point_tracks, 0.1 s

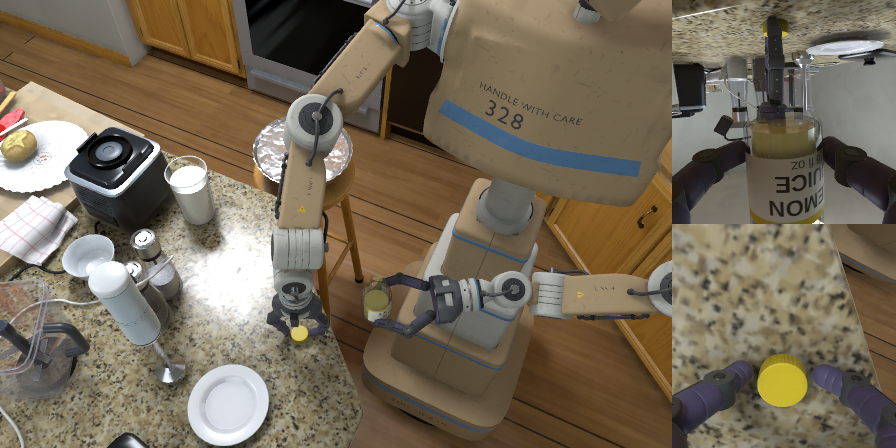R -72 215 1085, 0 58 81, 100 7 -5, 41, tips 0 -29 146, 0 28 146. L 81 152 988, -98 14 11, 5 81 -58, 46, tips 0 31 145, 0 -31 146. Camera 1024, 0 -58 -81
0: (295.8, 301.8, 0.987)
1: (284.4, 328.1, 1.086)
2: (314.3, 330.4, 1.084)
3: (0.000, -0.029, 0.146)
4: (0.000, 0.028, 0.146)
10: (444.4, 297.4, 0.975)
11: (380.8, 322.2, 0.969)
12: (377.1, 289.9, 1.007)
13: (0.000, 0.031, 0.145)
14: (0.000, -0.031, 0.146)

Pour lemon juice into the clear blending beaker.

0: (295.8, 298.6, 0.978)
1: (276.4, 324.5, 1.078)
2: (322.4, 328.5, 1.073)
3: (0.000, -0.045, 0.147)
4: (0.000, 0.044, 0.147)
10: (444.5, 297.3, 0.975)
11: (380.3, 318.4, 0.973)
12: (377.5, 293.3, 1.003)
13: (0.000, -0.002, 0.133)
14: (0.000, 0.018, 0.119)
